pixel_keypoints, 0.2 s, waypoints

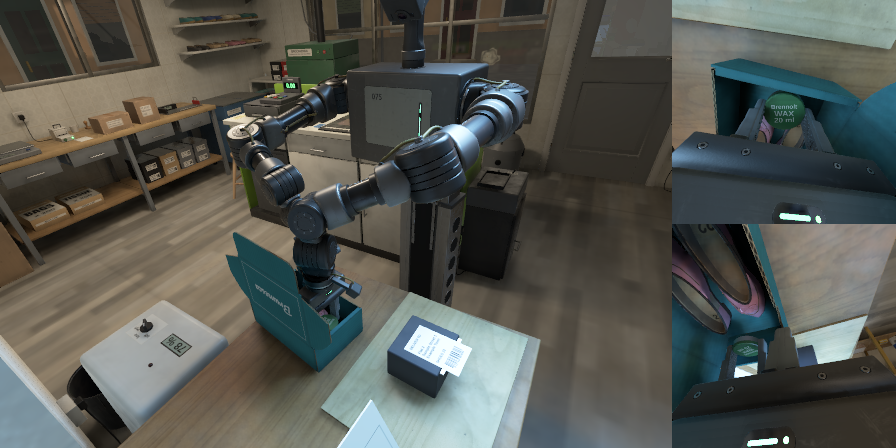R -9 161 869, 40 90 19, 69 -43 59, 0. L -23 231 804, 9 85 52, -68 43 -59, 49. Base. Camera 1500, -8 -85 -52

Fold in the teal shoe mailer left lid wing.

R477533501494597502499591502 L486607526482674528499651521 B500500500
